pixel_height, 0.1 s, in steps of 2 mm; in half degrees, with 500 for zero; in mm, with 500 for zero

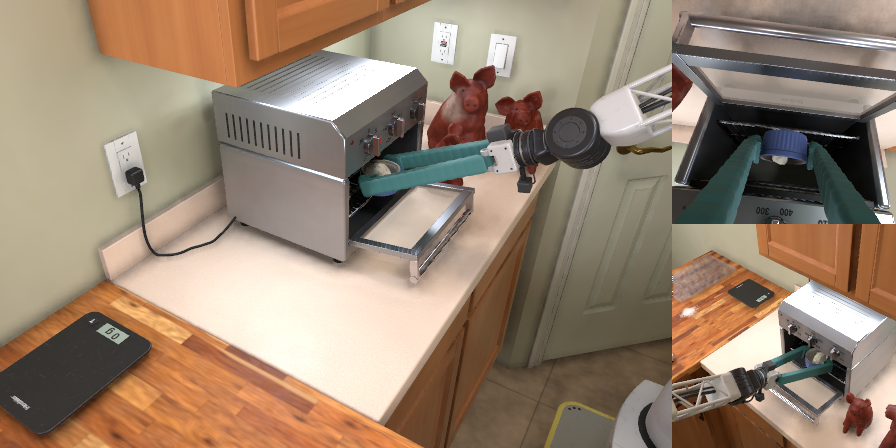R 102 584 1062, -76 43 48, -53 0 -85, 89. Camera 1641, 0 56 83, 100 0 0

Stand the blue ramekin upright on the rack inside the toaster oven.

R365169527501501501492
